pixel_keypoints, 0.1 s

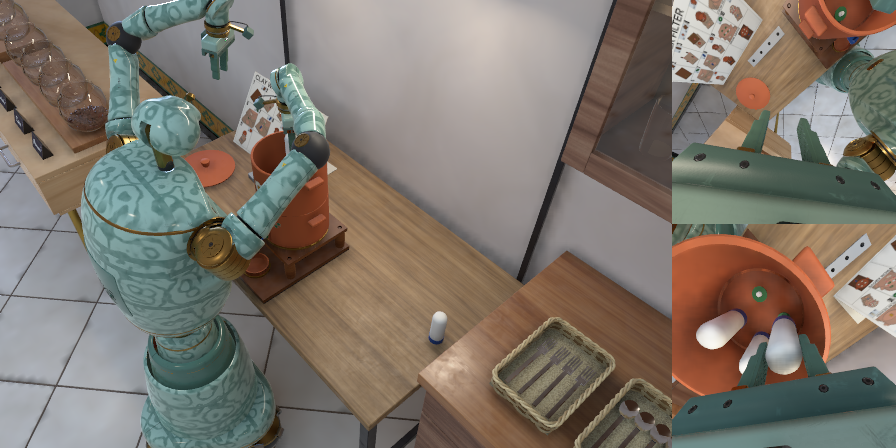R -130 -240 1668, 1 70 72, -14 -71 69, 42. L -334 -442 1629, -10 67 74, -32 68 -66, 39. Base. Camera 1429, -1 -70 -72

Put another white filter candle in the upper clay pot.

R453327501456386503454370499 L382214500 B500500500
